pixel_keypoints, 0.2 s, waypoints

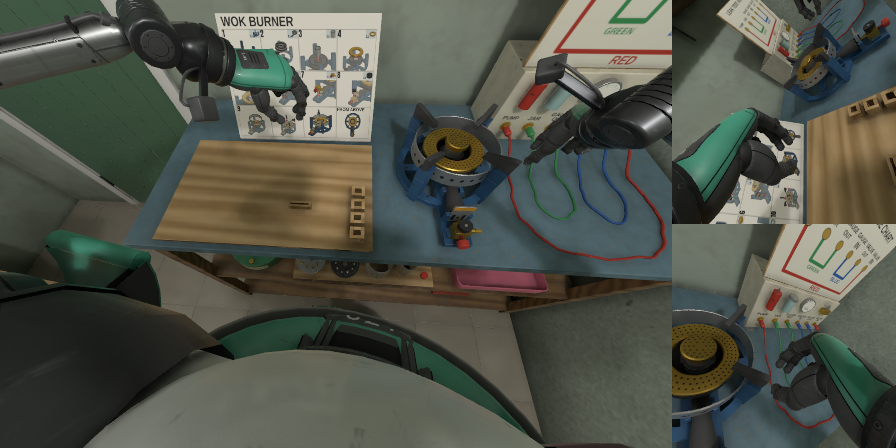R 382 -136 427, 3 31 95, 70 -69 20, 23, tips 15 28 124, 24 66 126, 6 66 125, -10 40 61, -22 40 56. L -94 -217 444, 10 17 98, -92 39 2, 20, tips 14 -29 124, 24 -65 126, 6 -64 125, -10 -40 66, -22 -39 59. Base. Head 14 57. Camera 512, -2 -46 -89

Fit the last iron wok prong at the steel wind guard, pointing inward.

R822310344726412389738380391t500496500i500503500m500503500r500500503l500500501 L427257498444341498460331499t500500500i500500500m500499500r500500499l500500500 B500500500
